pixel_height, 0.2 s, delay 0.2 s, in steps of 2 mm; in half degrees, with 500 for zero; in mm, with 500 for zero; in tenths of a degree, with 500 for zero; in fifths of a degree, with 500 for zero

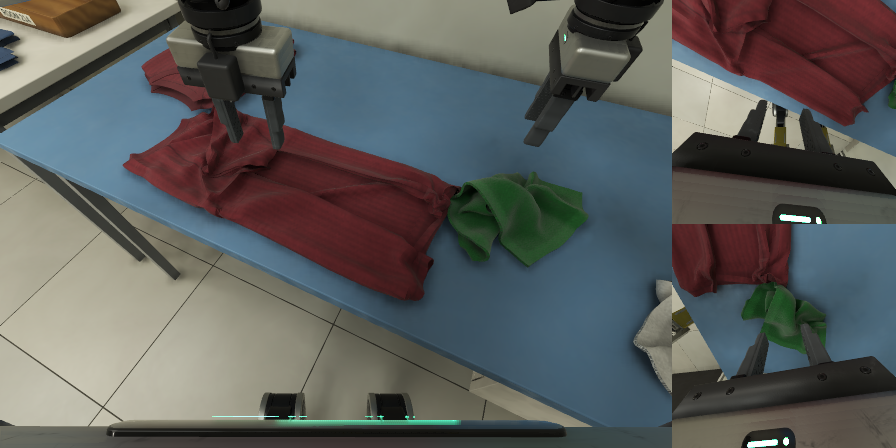R 274 269 346, 0 100 0, 35 0 94, 46. L -102 259 313, 0 100 0, 98 0 -21, 46. Base. Head 0 56. Camera 1262, 0 83 56, 100 0 0

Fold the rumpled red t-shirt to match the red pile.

R515129487500503500500 L294158490504469502500 B500500500
